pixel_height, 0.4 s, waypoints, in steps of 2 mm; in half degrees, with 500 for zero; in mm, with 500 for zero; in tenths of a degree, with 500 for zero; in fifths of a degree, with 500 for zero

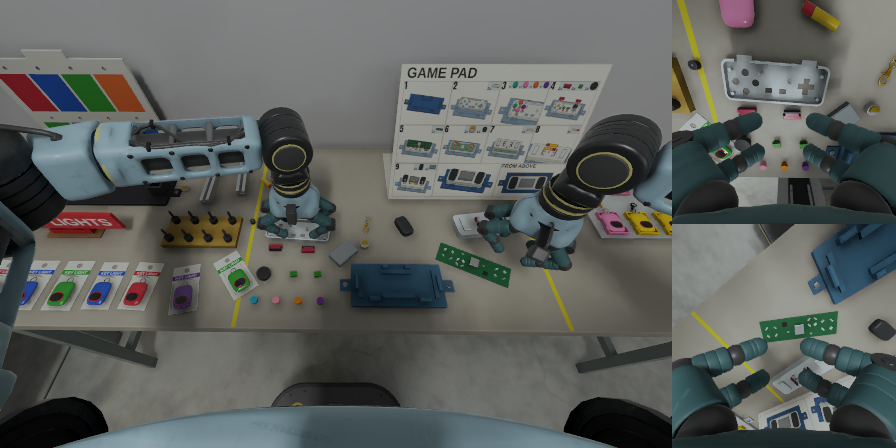R 300 440 241, -1 100 1, -84 -1 55, 28, tips 19 -22 109, 19 22 109, -19 22 109, -19 -22 109. L -73 479 311, -1 100 0, 100 1 -1, 38, tips 19 27 111, 19 -27 111, -19 -27 112, -19 28 112. Base. Head 0 56. Camera 1323, 0 83 56, 100 0 0

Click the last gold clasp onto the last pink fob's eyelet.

R506248441499500500501t500500500i500500500m500500500r500500500 L298228420499500500501t500500500i500500500m500499500r500500500 B575535500 E500500
